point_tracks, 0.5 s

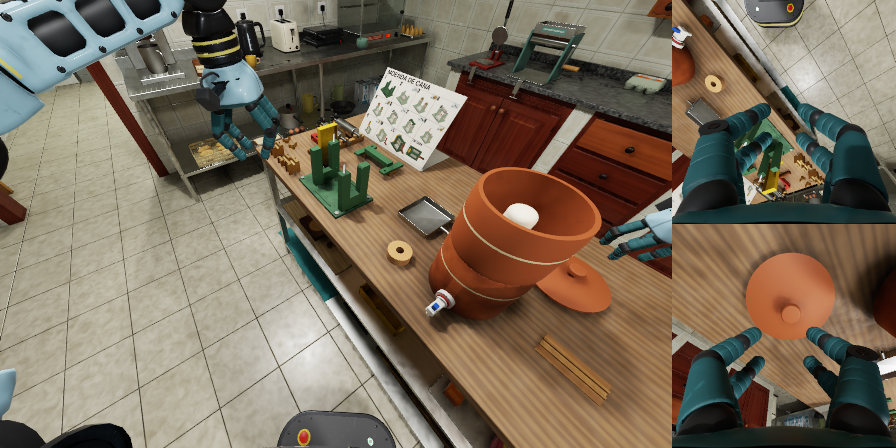R 648 55 540, 1 51 86, -100 -3 3, 46, tips 19 -31 131, 19 31 131, -19 31 131, -19 -31 131. L -147 -140 441, 10 67 73, -99 3 11, 27, tips 19 21 131, 19 -21 131, -19 -21 131, -19 22 131. Base. Camera 610, 0 -67 -74
0: (693.3, 219.3, 0.437)
1: (640.6, 247.9, 0.539)
2: (610.1, 247.0, 0.541)
3: (0.019, -0.031, 0.131)
4: (0.019, 0.031, 0.131)
5: (-0.019, 0.031, 0.131)
6: (-0.019, -0.031, 0.131)
10: (226.1, 71.7, 0.353)
11: (242.1, 146.9, 0.444)
12: (266.6, 145.4, 0.439)
13: (0.019, 0.021, 0.131)
14: (0.019, -0.021, 0.131)
15: (-0.019, -0.021, 0.131)
16: (-0.019, 0.022, 0.131)
base: (0.000, 0.000, 0.000)

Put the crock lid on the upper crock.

0: (693.4, 219.4, 0.437)
1: (640.6, 247.9, 0.539)
2: (610.1, 247.0, 0.541)
5: (-0.019, 0.032, 0.131)
13: (0.019, 0.022, 0.132)
14: (0.019, -0.022, 0.131)
15: (-0.019, -0.022, 0.131)
base: (-0.002, -0.002, 0.025)
